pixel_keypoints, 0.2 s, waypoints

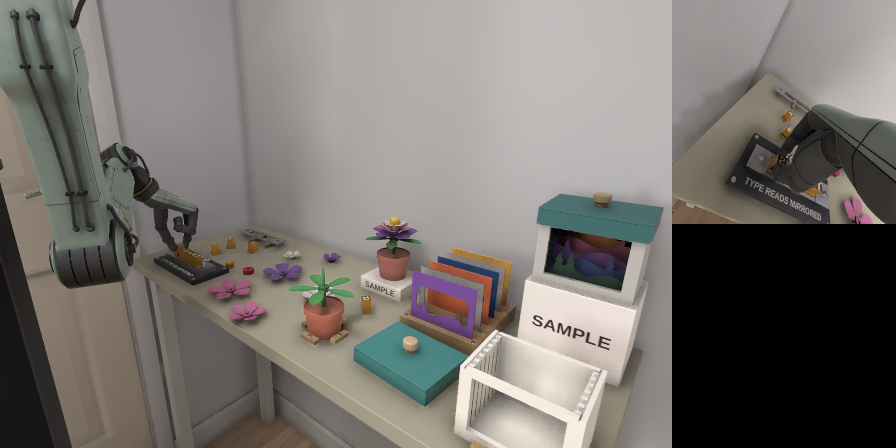R -413 51 1055, 1 95 30, 73 -21 65, 4, tips 19 39 148, 22 70 151, 8 54 75, -13 51 67. Base. Camera 419, -1 -95 -30

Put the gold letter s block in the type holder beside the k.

R338466502342532505348530500t502515495i503485495m500500500r500500500 B500500500
